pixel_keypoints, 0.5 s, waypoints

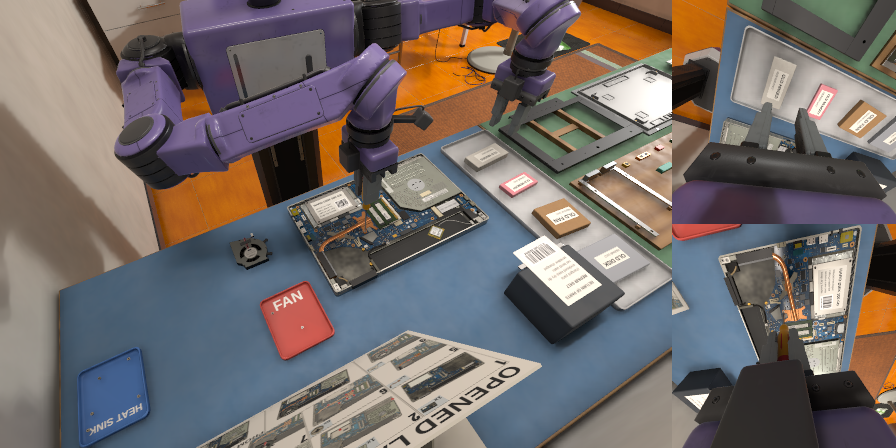R 56 -58 625, 4 62 78, -47 -68 57, 16. L 365 -217 749, 4 62 79, 64 59 -49, 34. Base. Camera 1390, -4 -62 -78

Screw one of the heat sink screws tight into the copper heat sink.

R532372503526456513534448493 L688269500678357501656341500 B500500500
